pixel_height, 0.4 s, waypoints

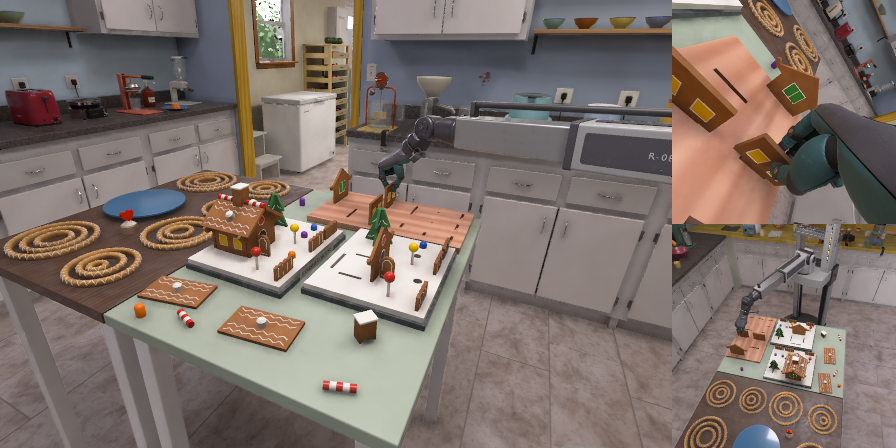R 178 389 1144, 10 98 19, -89 0 45, 3, tips 15 38 122, 24 56 121, 6 56 123, -8 28 69, -17 30 59. Base. Camera 452, 1 41 91, 100 -1 0

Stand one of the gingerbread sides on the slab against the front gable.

R390172112500504500497t501511496i499495499m500493497r500499496l501501499 B500500500
